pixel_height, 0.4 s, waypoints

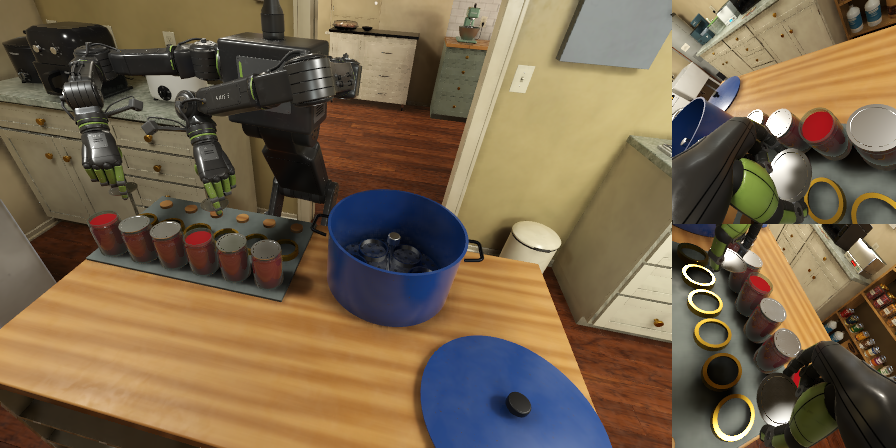R -514 453 717, 1 100 1, 50 0 -87, 42, tips 15 8 125, 15 85 125, 6 43 71, -10 41 64, -21 39 58. L -270 451 664, 2 100 -1, -49 1 87, 42, tips 15 -7 125, 15 -85 125, 6 -44 71, -10 -40 64, -22 -40 58. Base. Camera 596, 3 60 80, 100 -5 0

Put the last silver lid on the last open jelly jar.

R097202145500500500498t500501500i500498500m500500501r500500500l500500501 L196219148499500500498t500499500i500501500m500500500r500500500l500500501 B500500500
